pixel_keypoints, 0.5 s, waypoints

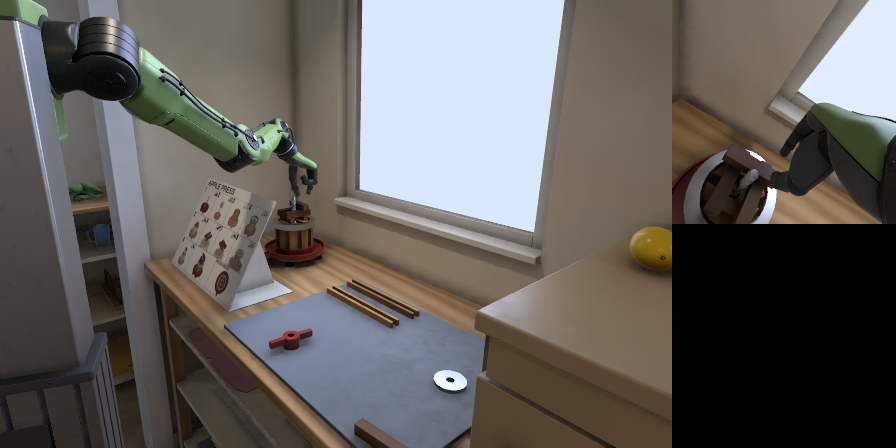R -105 -105 1413, 1 95 32, 80 -20 56, 13, tips 15 27 124, 15 67 126, 7 43 73, -10 40 66. Camera 529, 0 -96 -28

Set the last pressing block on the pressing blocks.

R472395492470452494476451490t500500500i500500500m499501501r500500499
